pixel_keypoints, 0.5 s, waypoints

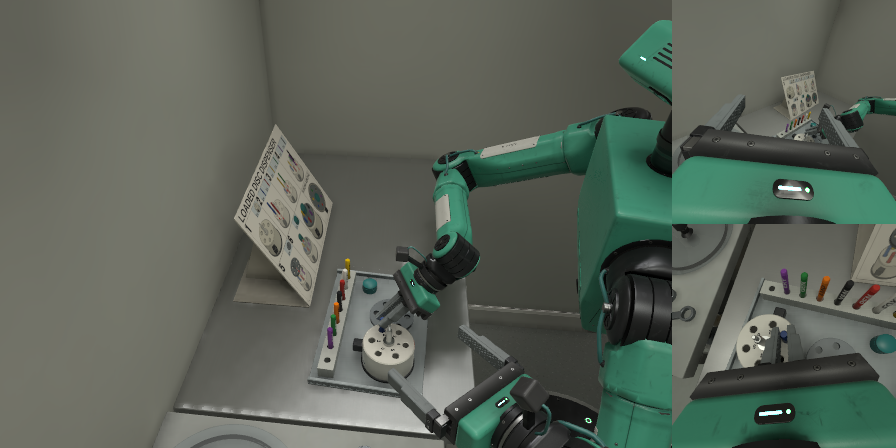R 101 201 1134, -66 67 33, -24 -61 75, 11. L 123 169 676, -57 -45 68, 82 -36 45, 110. Base. Camera 1777, -2 -78 -63

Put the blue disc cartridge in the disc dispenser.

R587587501550653496543629506 L671797500 B500500500
